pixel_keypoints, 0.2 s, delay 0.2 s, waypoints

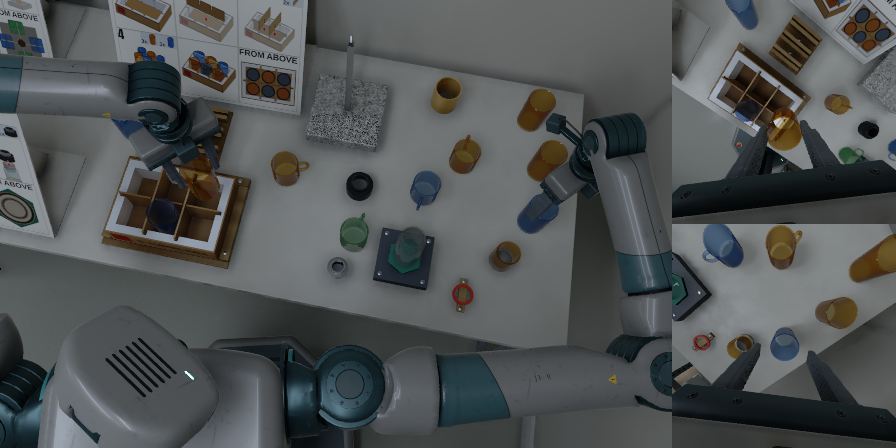R 415 -44 1097, -1 32 95, 83 -52 18, 82. L -249 -95 1019, -1 32 95, 83 -52 18, 57. Base. Camera 1150, 1 -32 -95

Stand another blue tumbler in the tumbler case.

R738428500692485500732445500 L304376498341408497308436499 B500500500
